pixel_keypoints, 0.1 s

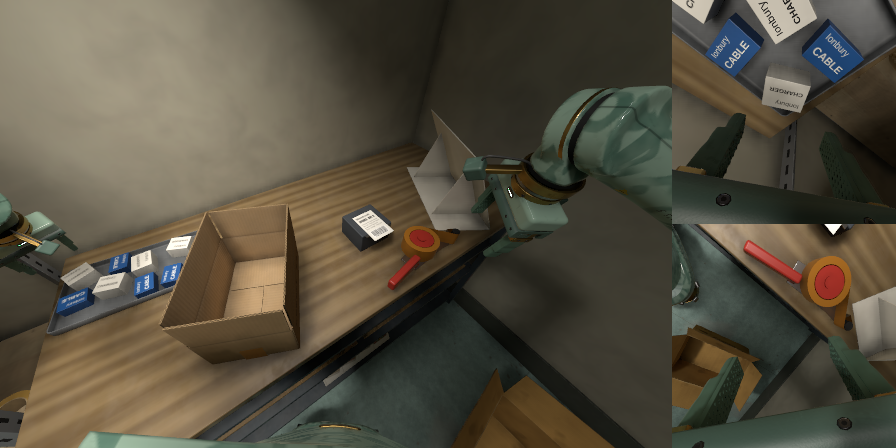R 274 8 410, 2 49 87, 6 -87 49, 80. L -688 80 540, -33 52 79, -49 62 -61, 70. Base. Head 3 45. Camera 578, 0 -71 -71

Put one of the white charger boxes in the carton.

R697443500 L178515512 B500500500
